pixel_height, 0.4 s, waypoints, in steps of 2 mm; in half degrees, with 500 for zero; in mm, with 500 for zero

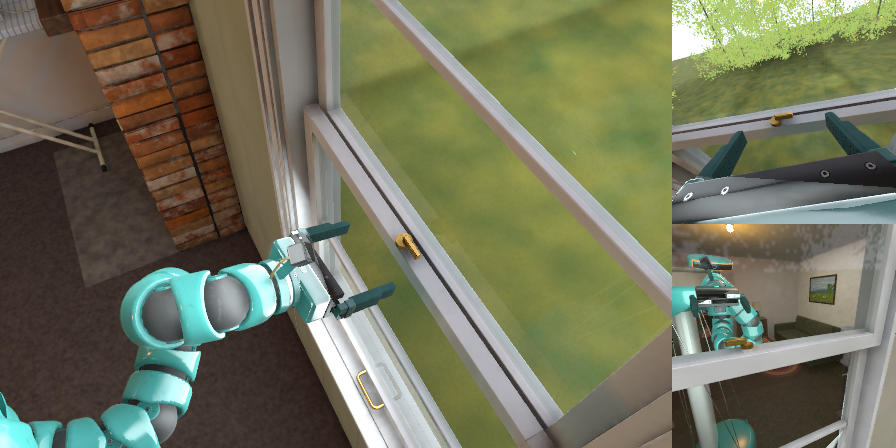R 32 635 396, 82 31 48, 51 0 -86, 110. Camera 2115, -1 81 58, 100 1 0

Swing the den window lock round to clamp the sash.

R362258741500500500500
